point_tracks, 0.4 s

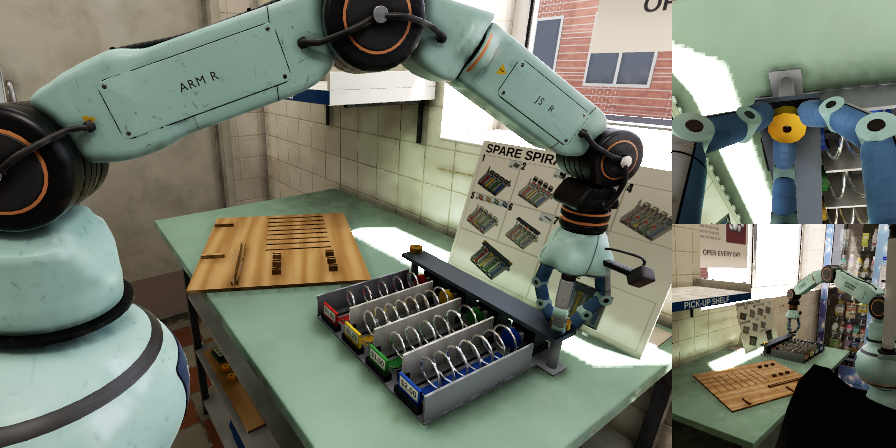R 343 144 637, 1 94 35, -99 -3 11, 21, tips 0 -17 146, 17 10 145, -16 10 145. Base. Camera 451, 0 -94 -35
0: (577.0, 245.6, 0.595)
1: (576.0, 319.1, 0.635)
2: (547.5, 317.5, 0.639)
3: (0.000, -0.017, 0.146)
4: (0.017, 0.010, 0.145)
5: (-0.016, 0.010, 0.145)
base: (0.000, 0.000, 0.000)

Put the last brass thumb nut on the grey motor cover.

0: (577.3, 246.5, 0.594)
1: (572.0, 321.6, 0.630)
2: (552.5, 316.9, 0.642)
3: (0.000, -0.006, 0.141)
4: (0.001, 0.002, 0.137)
5: (-0.002, 0.003, 0.138)
